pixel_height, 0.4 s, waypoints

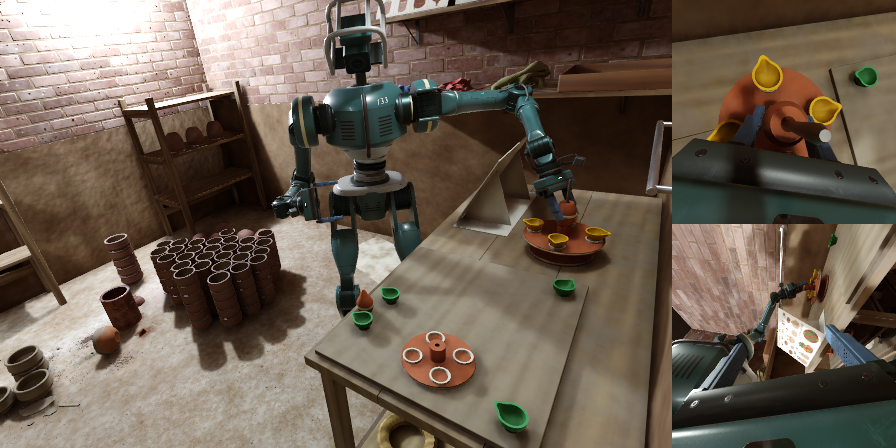R -58 472 1182, 97 -11 -20, 3 93 -35, 110. L 611 525 990, 21 85 -48, -90 -2 -43, 53. Base. Camera 655, -6 43 90, 99 13 0

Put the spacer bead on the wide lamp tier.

R336199184 L565214128500500500491 B500500500
